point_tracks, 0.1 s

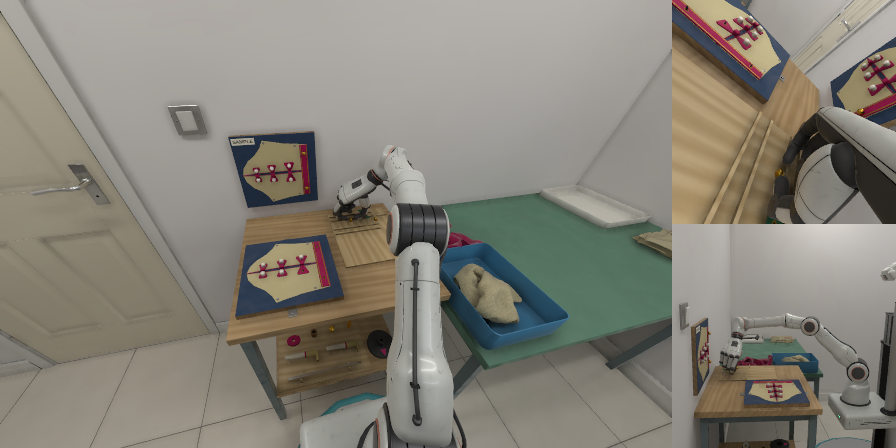R 61 -20 927, -2 69 73, -100 6 -7, 9, tips 24 45 155, 25 90 157, 9 61 106, -14 58 94, -30 55 85. Base. Head -14 37. Camera 553, 0 -80 -60
0: (351.6, 195.8, 0.840)
1: (353.1, 218.1, 0.928)
2: (346.1, 218.5, 0.926)
3: (0.024, 0.045, 0.155)
4: (0.025, 0.090, 0.157)
5: (0.009, 0.061, 0.106)
6: (-0.014, 0.058, 0.094)
7: (-0.030, 0.055, 0.085)
base: (0.000, 0.000, 0.000)
head: (-0.238, 0.638)

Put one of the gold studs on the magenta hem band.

0: (351.9, 196.8, 0.842)
1: (353.3, 218.9, 0.931)
2: (346.3, 219.3, 0.928)
3: (0.024, 0.046, 0.155)
